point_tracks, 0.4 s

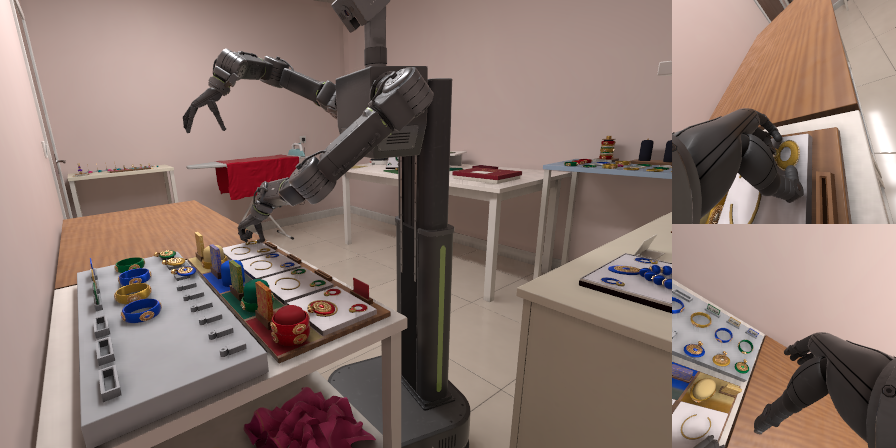R -384 -282 1104, 5 96 27, -94 13 -31, 81, tips 13 -10 103, 18 89 104, 3 90 105, -11 90 102, -24 88 86. L -288 66 1290, 5 96 26, 93 5 -36, 24, tips 14 -14 91, 14 -64 92, 6 -37 61, -8 -34 54, -18 -34 48. Base. Camera 378, -5 -96 -27
0: (199.1, 84.3, 1.073)
1: (222.6, 126.5, 1.120)
2: (186.8, 128.3, 1.089)
3: (0.013, -0.010, 0.103)
4: (0.018, 0.089, 0.104)
5: (0.003, 0.090, 0.105)
6: (-0.011, 0.090, 0.102)
7: (-0.024, 0.088, 0.086)
10: (247.7, 208.4, 1.258)
11: (256.9, 242.7, 1.282)
12: (246.1, 241.8, 1.298)
13: (0.014, -0.014, 0.091)
14: (0.014, -0.064, 0.092)
15: (0.006, -0.037, 0.061)
16: (-0.008, -0.034, 0.054)
17: (-0.018, -0.034, 0.048)
base: (0.000, 0.000, 0.000)

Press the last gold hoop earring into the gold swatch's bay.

0: (199.1, 84.3, 1.072)
1: (222.6, 126.5, 1.120)
2: (186.8, 128.3, 1.089)
10: (247.4, 205.8, 1.254)
11: (257.7, 240.3, 1.276)
12: (245.9, 239.6, 1.293)
13: (0.013, -0.011, 0.090)
14: (0.013, -0.067, 0.091)
15: (0.006, -0.037, 0.063)
16: (-0.008, -0.034, 0.055)
17: (-0.018, -0.033, 0.049)
